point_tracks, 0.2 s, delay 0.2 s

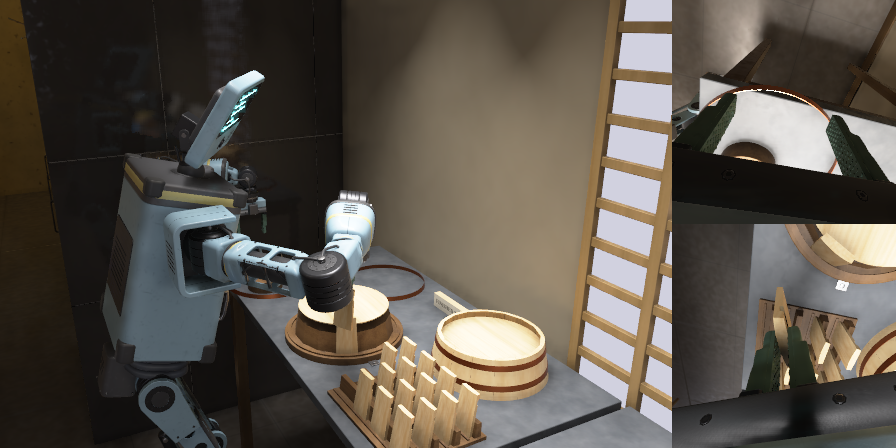R 25 159 1529, -8 98 20, 64 -11 76, 10. L -312 28 2283, 2 95 30, 89 -16 44, 88. Base. Camera 884, -1 -95 -32
0: (348.9, 240.1, 1.504)
1: (341.2, 288.4, 1.517)
2: (348.7, 286.1, 1.540)
10: (248.2, 199.3, 2.247)
11: (264.0, 228.4, 2.307)
12: (236.2, 233.1, 2.260)
base: (0.000, 0.000, 0.000)

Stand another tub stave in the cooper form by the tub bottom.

0: (326.4, 245.1, 1.581)
1: (323.8, 291.1, 1.596)
2: (326.7, 289.0, 1.614)
10: (248.3, 199.4, 2.247)
11: (264.0, 228.4, 2.307)
12: (236.3, 233.2, 2.260)
